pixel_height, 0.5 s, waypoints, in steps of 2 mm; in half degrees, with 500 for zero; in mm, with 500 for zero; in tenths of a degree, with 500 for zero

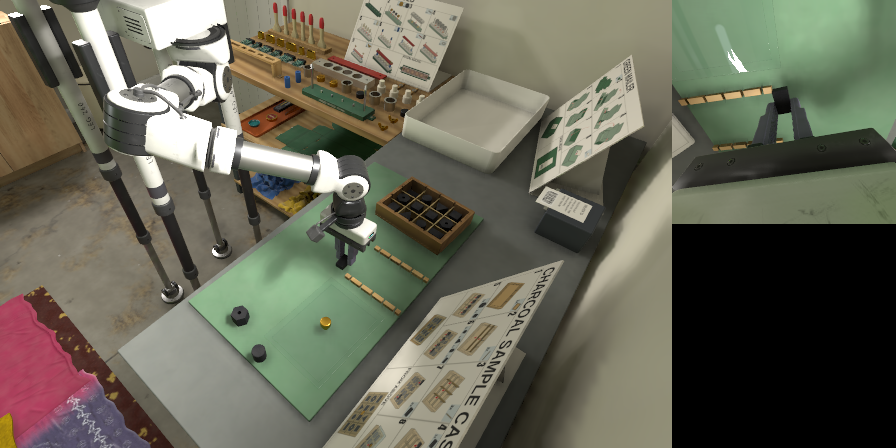R 34 673 542, 0 100 0, -80 0 60, 20. Base. Camera 1526, 1 72 69, 100 -2 0

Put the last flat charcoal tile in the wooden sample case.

R359226452501469500498 B500500500
